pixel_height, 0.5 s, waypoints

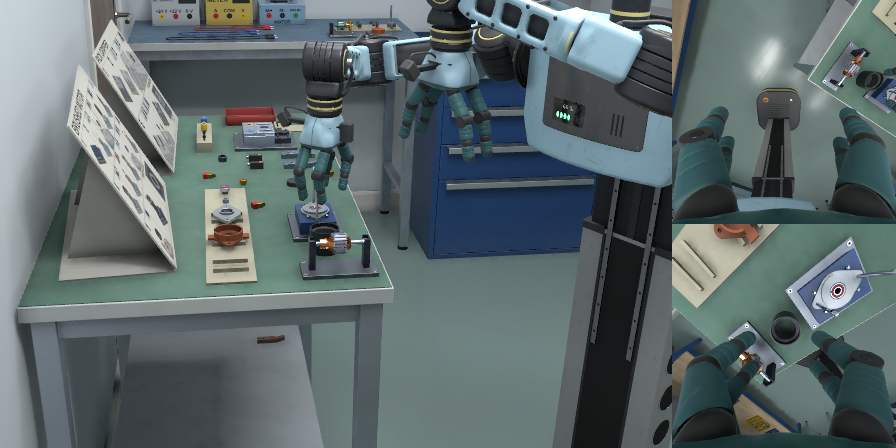R -13 536 1401, 0 100 0, 48 0 88, 57, tips 19 -37 131, 19 37 131, -19 37 131, -19 -37 131. L 166 384 1213, 0 100 0, -63 0 78, 112, tips 19 66 131, 19 -66 131, -19 -66 131, -19 66 131. Base. Camera 657, 1 40 92, 100 -2 0

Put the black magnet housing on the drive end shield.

R324232034500500499499t500500500i500500500m500500500r500500500 L443138272500500500500 B500500500
